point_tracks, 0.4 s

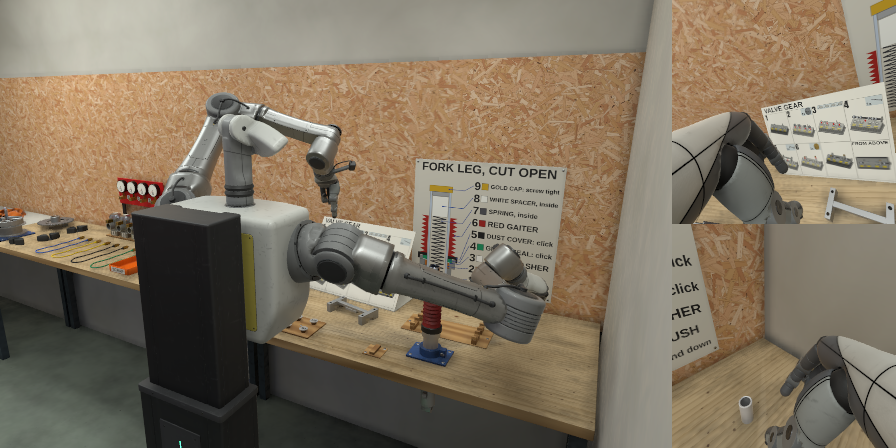R 580 238 1454, 4 72 70, 100 3 -9, 23, tips 14 23 134, 16 78 135, 7 47 80, -11 43 71. L -3 -42 1538, 11 95 30, 0 30 -95, 21, tips 14 -25 134, 16 -77 135, 6 -47 80, -11 -44 71. Base. Camera 741, 0 -97 -26
0: (534.3, 275.8, 1.370)
1: (517.2, 300.6, 1.456)
2: (531.8, 301.2, 1.452)
3: (0.014, 0.023, 0.134)
4: (0.016, 0.078, 0.135)
5: (0.007, 0.047, 0.080)
6: (-0.011, 0.043, 0.071)
10: (329.8, 173.9, 1.502)
11: (333.9, 211.9, 1.518)
12: (334.0, 208.5, 1.557)
13: (0.014, -0.025, 0.134)
14: (0.016, -0.077, 0.135)
15: (0.006, -0.047, 0.080)
16: (-0.011, -0.044, 0.071)
base: (0.000, 0.000, 0.000)

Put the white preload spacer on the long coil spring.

0: (541.9, 285.9, 1.387)
1: (525.9, 308.9, 1.476)
2: (540.6, 309.9, 1.469)
6: (-0.011, 0.043, 0.072)
10: (329.8, 173.8, 1.502)
11: (333.9, 211.9, 1.518)
12: (334.0, 208.4, 1.557)
13: (0.015, -0.025, 0.134)
14: (0.016, -0.076, 0.135)
